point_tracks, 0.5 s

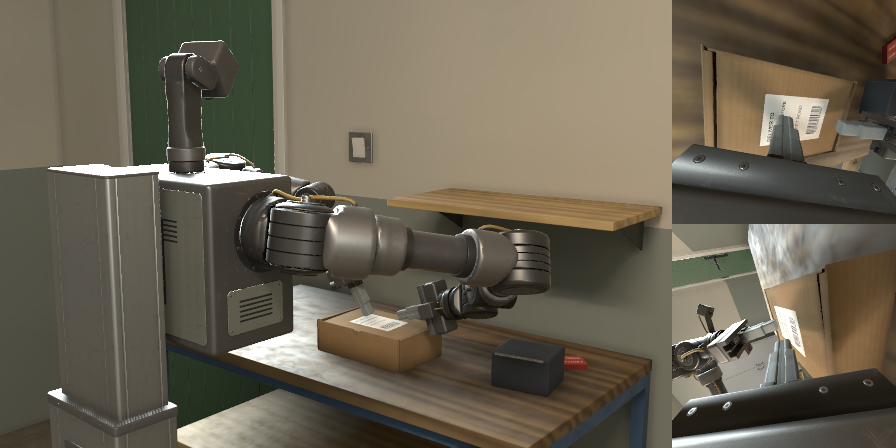R 152 202 1755, -69 23 68, 26 96 -7, 0. L 73 201 1832, 43 90 -2, 61 -31 -73, 0. Base. Camera 598, -1 -99 -17
0: (445.2, 304.6, 1.672)
1: (401.9, 308.9, 1.755)
2: (404.2, 317.6, 1.754)
10: (344.5, 262.5, 1.834)
11: (369.1, 308.0, 1.824)
12: (363.6, 309.9, 1.839)
base: (0.000, 0.000, 0.000)

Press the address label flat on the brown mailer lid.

0: (437.9, 309.7, 1.687)
1: (395.3, 313.7, 1.770)
2: (397.6, 322.4, 1.769)
10: (356.3, 265.2, 1.809)
11: (381.4, 311.3, 1.799)
12: (375.7, 313.2, 1.813)
